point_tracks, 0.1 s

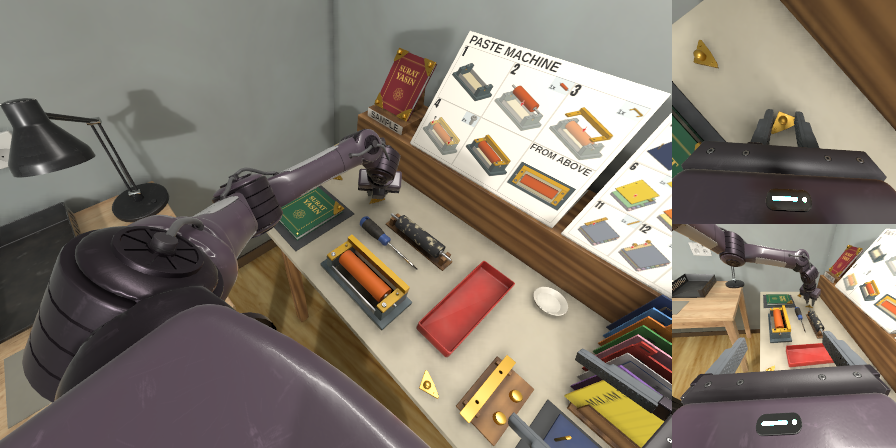R 256 197 352, -47 -41 78, 83 -51 23, 110. L 122 -94 904, 6 21 98, 99 8 -8, 30. Base. Camera 660, 0 -65 -76
0: (701.0, 511.1, 0.259)
1: (516.6, 429.3, 0.337)
2: (590.5, 357.9, 0.367)
10: (379.1, 176.9, 0.787)
11: (384.3, 192.0, 0.902)
12: (367.4, 190.8, 0.906)
base: (0.000, 0.000, 0.000)

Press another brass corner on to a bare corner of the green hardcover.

0: (700.8, 511.3, 0.259)
1: (516.4, 429.3, 0.337)
2: (590.5, 357.9, 0.367)
10: (378.7, 179.3, 0.792)
11: (383.9, 194.0, 0.907)
12: (367.2, 192.7, 0.911)
